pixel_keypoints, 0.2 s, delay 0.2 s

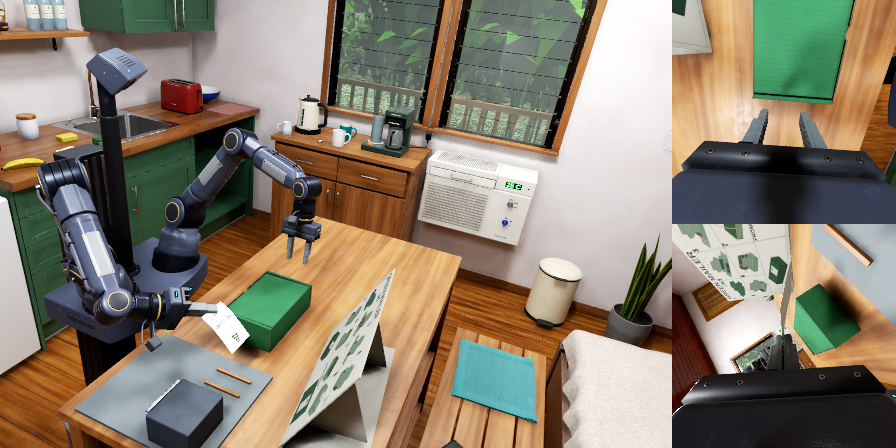R -304 210 1144, 78 14 61, -54 65 54, 0. L -119 103 1455, -15 93 32, -91 -26 32, 44. Base. Camera 899, 10 -89 -44

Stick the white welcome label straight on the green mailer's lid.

R352593573398595570396600566 L466494500 B500500500
